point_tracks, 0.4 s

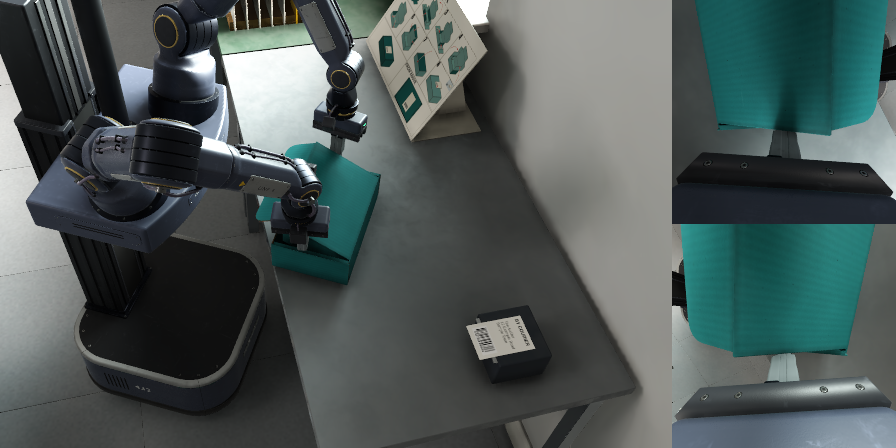R -69 41 1488, -1 51 86, 99 9 -5, 0. L 1 -155 1651, -9 74 67, -91 -33 25, 0. Base. Camera 2037, 4 -63 -78
0: (299.3, 212.3, 1.385)
1: (296.6, 242.2, 1.489)
2: (306.2, 243.1, 1.488)
10: (340.1, 111.3, 1.570)
11: (331.4, 154.0, 1.653)
12: (339.3, 156.7, 1.648)
base: (0.000, 0.000, 0.000)

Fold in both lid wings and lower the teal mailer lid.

0: (305.3, 216.6, 1.369)
1: (304.1, 248.1, 1.471)
2: (313.9, 249.1, 1.469)
10: (339.8, 111.9, 1.571)
11: (330.9, 154.6, 1.654)
12: (338.8, 157.3, 1.649)
